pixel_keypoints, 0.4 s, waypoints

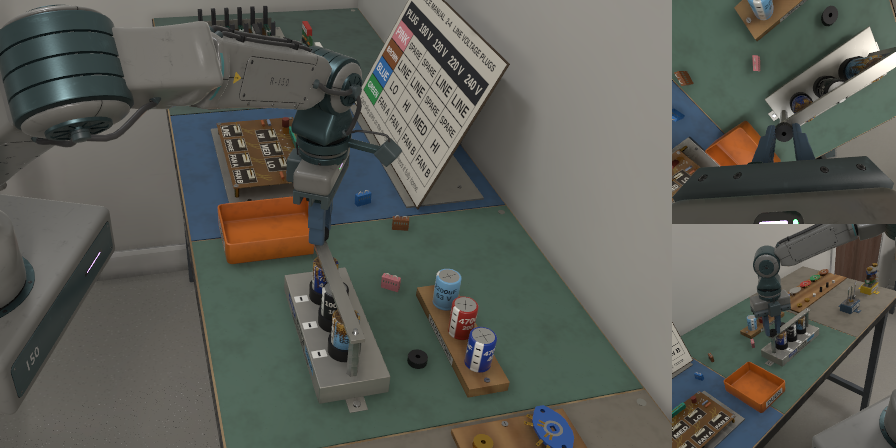R -22 7 1047, -5 81 59, -26 56 -79, 23. Base. Camera 1592, 4 -81 -59

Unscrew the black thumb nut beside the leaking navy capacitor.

R486395500488490504477523496 B500500500
